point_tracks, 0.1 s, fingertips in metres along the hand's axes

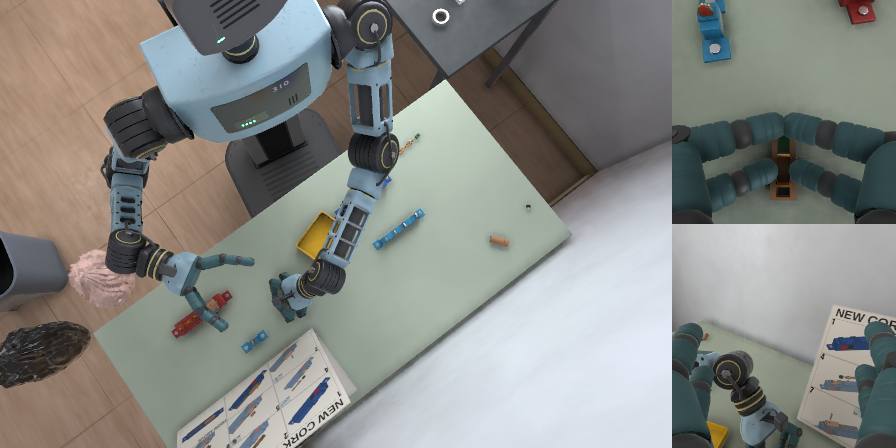R -197 133 881, 93 37 3, -36 92 -16, 112, tips 19 -66 131, 19 66 131, -19 66 131, -19 -66 131. L -149 203 1192, -58 38 72, -44 -89 12, 0, tips 19 6 108, 19 -7 108, -19 -12 109, -19 12 109. Base. Camera 1221, 0 -14 -99
0: (174.3, 269.3, 0.877)
1: (246.1, 260.0, 0.891)
2: (219.3, 324.4, 0.870)
3 thumb: (0.019, -0.066, 0.131)
4 index: (0.019, 0.066, 0.131)
5 middle: (-0.019, 0.066, 0.131)
6 ring: (-0.019, -0.066, 0.131)
10: (302.1, 287.9, 1.105)
11: (276.4, 297.1, 1.193)
12: (279.6, 304.1, 1.191)
13 thumb: (0.019, 0.006, 0.108)
14 index: (0.019, -0.007, 0.108)
15 middle: (-0.019, -0.012, 0.109)
16 ring: (-0.019, 0.012, 0.109)
base: (0.000, 0.000, 0.000)

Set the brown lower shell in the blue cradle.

0: (174.4, 269.3, 0.877)
1: (246.2, 260.0, 0.891)
2: (219.4, 324.5, 0.870)
10: (301.8, 287.6, 1.099)
11: (275.9, 296.8, 1.187)
12: (279.2, 304.0, 1.185)
13 thumb: (0.019, 0.005, 0.107)
14 index: (0.019, -0.006, 0.107)
15 middle: (-0.019, -0.009, 0.107)
16 ring: (-0.019, 0.009, 0.107)
